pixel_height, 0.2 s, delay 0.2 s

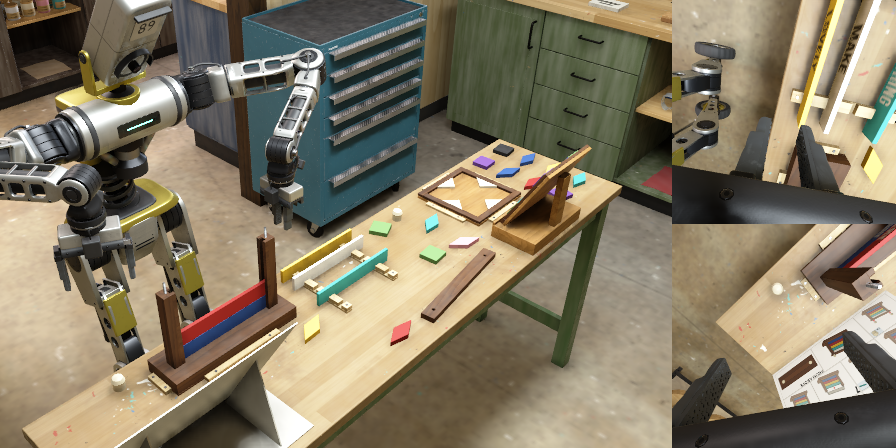R -450 894 1123, 0 100 0, 95 0 32, 110. L -130 1067 1572, -1 100 -1, 73 0 -69, 26. Base. Camera 1225, 0 56 83, 100 -1 0

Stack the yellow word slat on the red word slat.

R099276331500500500500 L314230108501500499500 B500500500
